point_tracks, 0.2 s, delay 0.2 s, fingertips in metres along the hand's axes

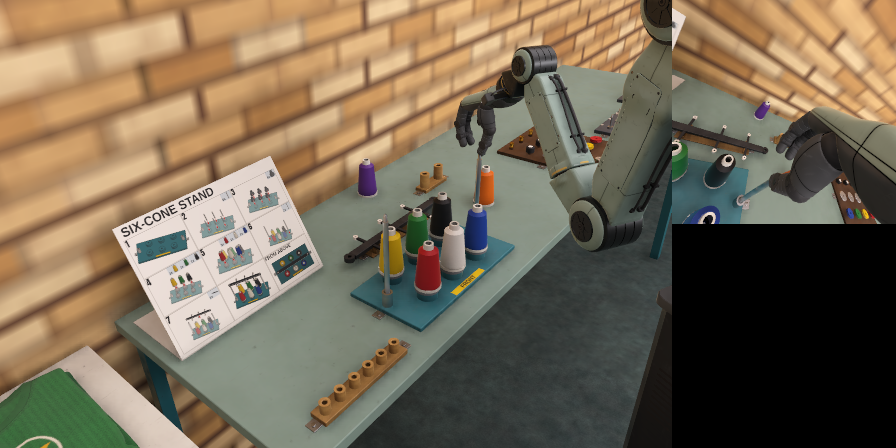R 327 -189 1385, 2 81 59, -45 -51 73, 34, tips 20 29 148, 31 83 150, 8 83 150, -13 49 75. Base. Camera 1667, -7 -85 -52
0: (479.6, 95.0, 1.315)
1: (480.7, 147.6, 1.365)
2: (466.4, 138.0, 1.405)
3 thumb: (0.020, 0.029, 0.148)
4 index: (0.031, 0.083, 0.150)
5 middle: (0.008, 0.083, 0.150)
6 ring: (-0.013, 0.049, 0.075)
base: (0.000, 0.000, 0.000)

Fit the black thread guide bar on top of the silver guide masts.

0: (443.3, 118.7, 1.353)
1: (448.8, 169.9, 1.398)
2: (430.2, 159.4, 1.444)
3 thumb: (0.020, 0.024, 0.148)
4 index: (0.031, 0.088, 0.150)
5 middle: (0.008, 0.089, 0.150)
6 ring: (-0.013, 0.049, 0.078)
